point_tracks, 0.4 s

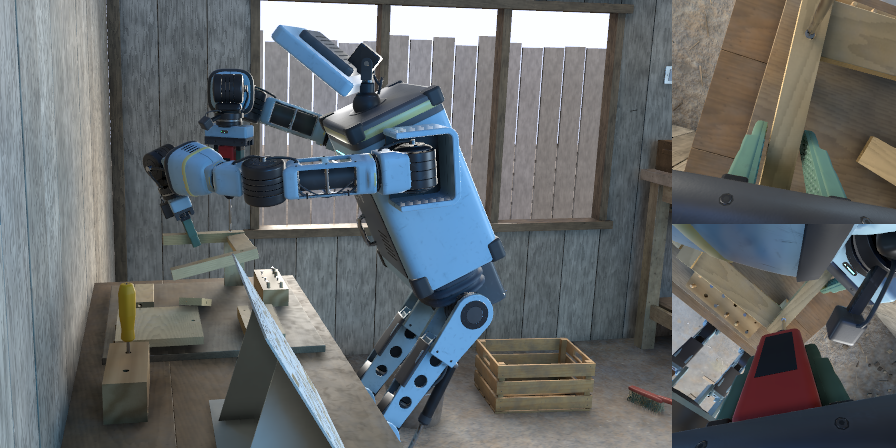R -261 -122 2019, -1 97 23, -94 -9 32, 42. L -349 39 2027, 31 90 31, 30 21 -93, 33. Base. Camera 1405, 2 -98 -21
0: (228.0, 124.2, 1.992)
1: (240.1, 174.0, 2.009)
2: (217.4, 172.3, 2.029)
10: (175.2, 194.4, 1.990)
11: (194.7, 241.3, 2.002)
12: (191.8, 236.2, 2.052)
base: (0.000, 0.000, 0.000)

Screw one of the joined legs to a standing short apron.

0: (228.0, 124.2, 1.991)
1: (238.0, 173.8, 2.011)
2: (219.6, 172.4, 2.027)
10: (173.6, 190.0, 1.986)
11: (193.7, 237.8, 1.990)
12: (189.9, 231.2, 2.056)
